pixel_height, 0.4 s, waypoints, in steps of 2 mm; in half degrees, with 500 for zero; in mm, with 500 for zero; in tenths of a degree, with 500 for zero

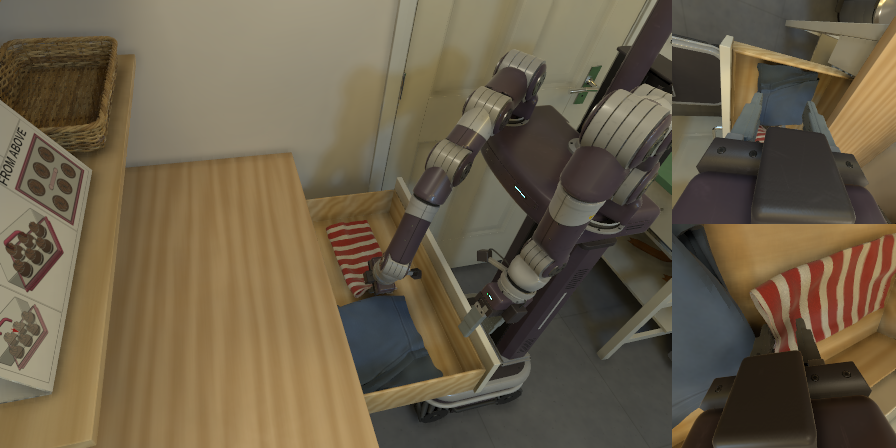R 183 1052 787, -11 91 41, -21 -42 88, 34. L 359 814 505, -29 95 -10, -89 -31 -32, 59. Base. Camera 1755, 5 72 69, 100 -7 0

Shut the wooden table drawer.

R373282358489500498499 L476326471 B500500500
